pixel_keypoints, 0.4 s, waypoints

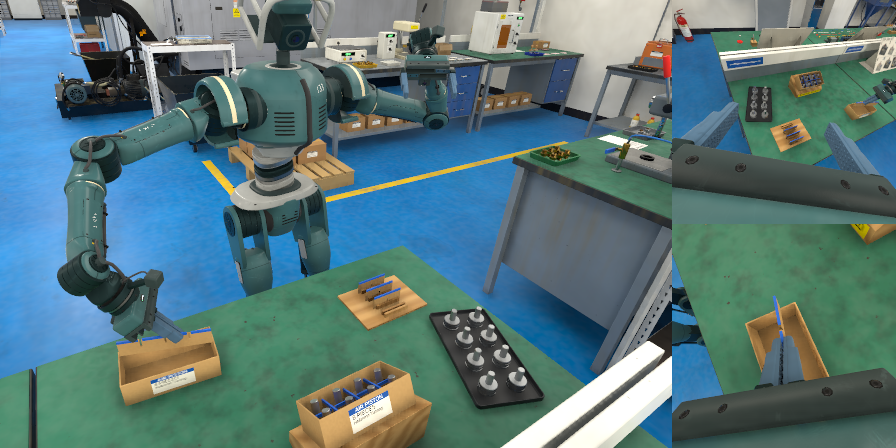R -317 218 826, 53 64 55, 26 50 -83, 2. L 238 -333 1060, -2 86 -52, -100 -1 1, 110. Base. Camera 726, 4 -86 -51

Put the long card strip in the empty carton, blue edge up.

R290617500339662497338671503 L588257500 B499500500
